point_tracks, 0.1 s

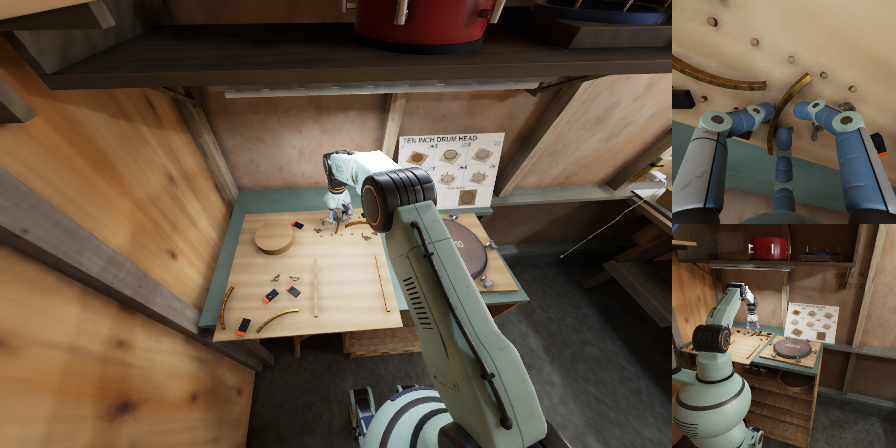R 5 -22 880, 1 65 76, -100 -2 3, 25, tips 0 -21 147, 18 10 147, -18 10 147. Base. Head -5 50. Camera 708, 0 -64 -77
0: (336.0, 194.7, 0.789)
1: (341.9, 217.6, 0.879)
2: (330.4, 217.4, 0.881)
3: (0.000, -0.021, 0.147)
4: (0.018, 0.010, 0.147)
5: (-0.018, 0.010, 0.147)
base: (0.000, 0.000, 0.000)
head: (-0.088, 0.872)

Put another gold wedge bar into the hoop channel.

0: (336.6, 199.0, 0.805)
1: (342.0, 221.1, 0.896)
2: (330.7, 220.8, 0.896)
4: (0.017, 0.010, 0.146)
5: (-0.018, 0.011, 0.147)
head: (-0.086, 0.872)
